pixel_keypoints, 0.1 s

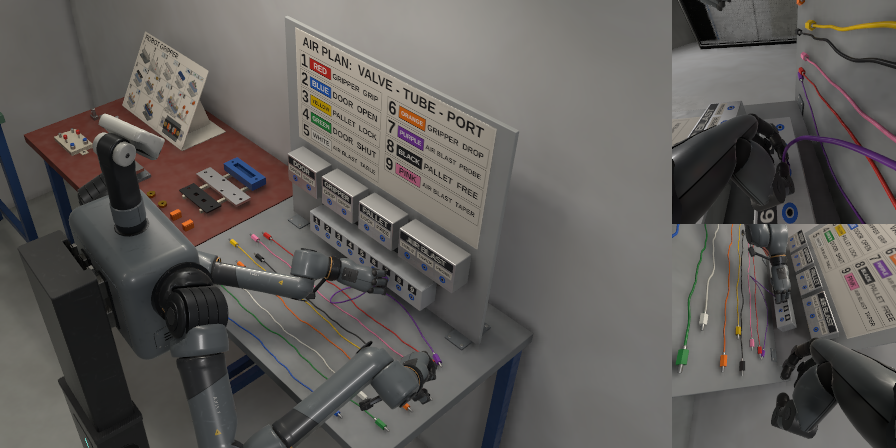R 197 358 1639, 49 60 63, 1 -73 68, 8, tips 18 29 108, 26 64 109, 6 44 75, -13 40 67. L 119 157 2014, 64 6 77, -73 -27 63, 0, tips 19 -37 105, 25 -56 108, 6 -44 75, -13 -40 67. Base. Camera 1485, 0 -77 -63

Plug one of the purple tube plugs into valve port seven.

R565701502589746503588733500t500500499i500499500m500500500r500500500 L517582504542580504547584504t499497500i499505498m500500497r500500497 B500500500
